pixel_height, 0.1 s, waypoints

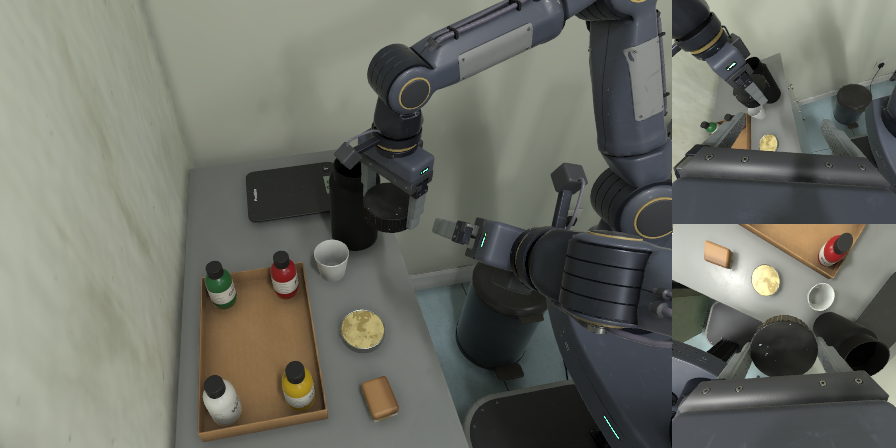R 72 540 540, 0 100 0, -67 0 75, 86. L 179 480 414, -21 62 75, 93 37 -4, 110. Camera 771, -2 73 68, 100 3 0

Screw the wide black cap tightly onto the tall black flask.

R377176251500474500491 L455230249516480496500
